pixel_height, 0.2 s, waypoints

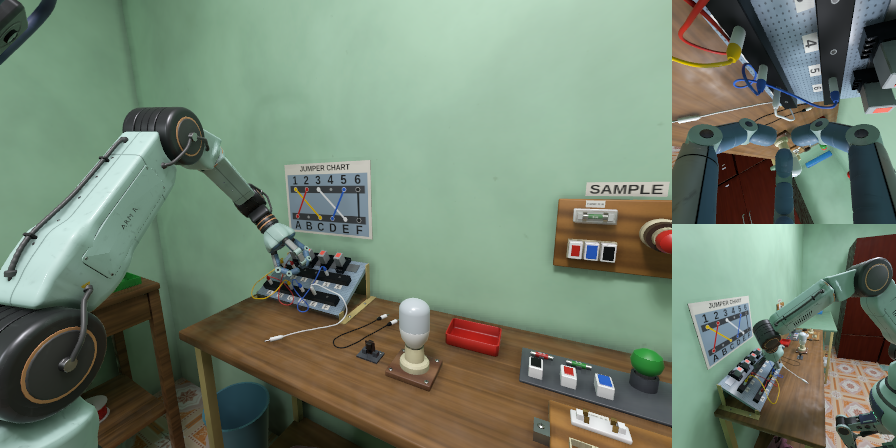R -107 283 823, 60 77 -23, 80 -60 6, 18, tips 0 -17 133, 15 8 132, -15 9 133. Base. Camera 418, -1 19 98, 100 5 0

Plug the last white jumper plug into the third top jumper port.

R294277126490470527499t500500500i500500500m500500500 B500500500
